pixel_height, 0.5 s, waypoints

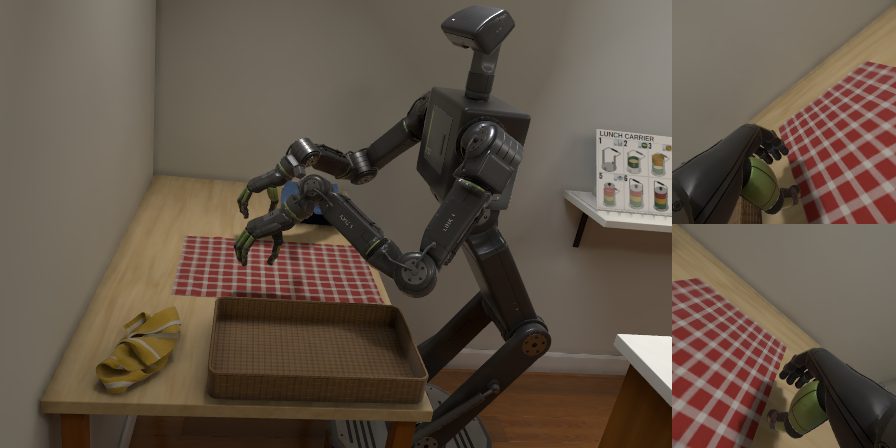R -138 636 1558, -6 100 0, -99 -6 -13, 46, tips 15 16 124, 21 77 125, 4 77 125, -13 78 121, -28 80 109. L -103 631 1276, -7 100 -1, 99 7 14, 46, tips 15 -17 124, 21 -77 125, 4 -78 125, -12 -78 122, -28 -79 109. Base. Camera 722, 5 38 93, 99 -13 0

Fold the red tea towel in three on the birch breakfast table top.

R308226060501500495501t500500500m500501500r500500501l500499500 L318273058500500496499t500500500i500500500m500499500r500500500l500500500 B500500500
